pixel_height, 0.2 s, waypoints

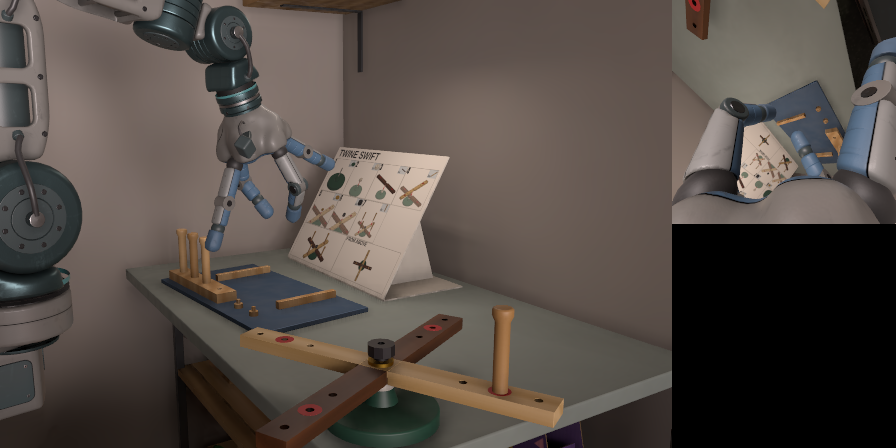R -87 143 935, 26 93 27, -73 1 68, 36, tips 0 -28 157, 124 0 138, 0 27 158, -124 0 138. Camera 353, 0 17 98, 100 1 0

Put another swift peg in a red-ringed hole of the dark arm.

R257206206501482500500t500500500i499500500m500500499r500500500
